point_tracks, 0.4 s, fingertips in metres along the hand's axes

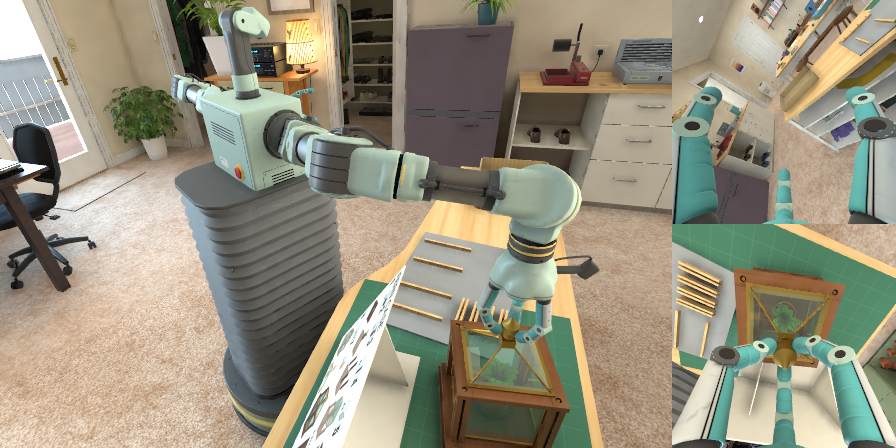R 287 166 616, 7 85 52, -54 47 -69, 24, tips 0 -19 147, 18 10 147, -18 11 147. L -109 -456 1528, 96 20 -21, -29 78 -55, 142, tips 0 82 147, 71 -41 147, -71 -41 147. Base. Camera 740, -7 -85 -52
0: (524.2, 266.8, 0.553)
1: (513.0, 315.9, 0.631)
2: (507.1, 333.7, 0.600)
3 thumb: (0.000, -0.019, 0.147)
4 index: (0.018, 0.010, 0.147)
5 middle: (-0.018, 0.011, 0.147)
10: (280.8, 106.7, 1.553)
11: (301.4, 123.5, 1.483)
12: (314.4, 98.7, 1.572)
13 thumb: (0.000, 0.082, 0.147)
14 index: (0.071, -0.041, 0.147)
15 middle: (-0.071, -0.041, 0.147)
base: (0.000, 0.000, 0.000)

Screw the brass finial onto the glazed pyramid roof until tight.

0: (524.9, 267.4, 0.552)
1: (519.0, 324.4, 0.615)
2: (502.1, 325.7, 0.615)
3 thumb: (0.000, -0.012, 0.144)
4 index: (0.009, 0.005, 0.143)
5 middle: (-0.007, 0.004, 0.143)
10: (280.8, 106.7, 1.553)
11: (301.5, 123.5, 1.483)
12: (314.5, 98.7, 1.572)
